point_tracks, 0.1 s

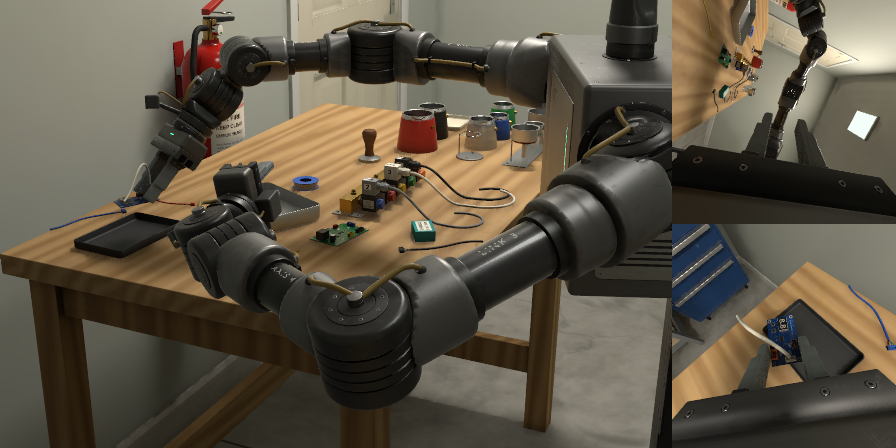R -329 -57 1718, -57 82 -8, -51 -27 81, 39. L -95 -58 1368, 26 -39 88, -18 -92 -36, 32. Base. Camera 634, -1 -94 -35
0: (185.9, 134.6, 1.728)
1: (152.0, 194.7, 1.694)
2: (139.9, 186.4, 1.741)
10: (236.3, 214.5, 1.262)
11: (262.7, 163.5, 1.359)
12: (270.3, 198.3, 1.377)
base: (0.000, 0.000, 0.000)

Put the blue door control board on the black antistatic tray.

0: (179.6, 150.1, 1.752)
1: (138.6, 204.6, 1.737)
2: (135.6, 201.5, 1.754)
10: (236.3, 214.6, 1.262)
11: (262.7, 163.6, 1.359)
12: (270.3, 198.4, 1.377)
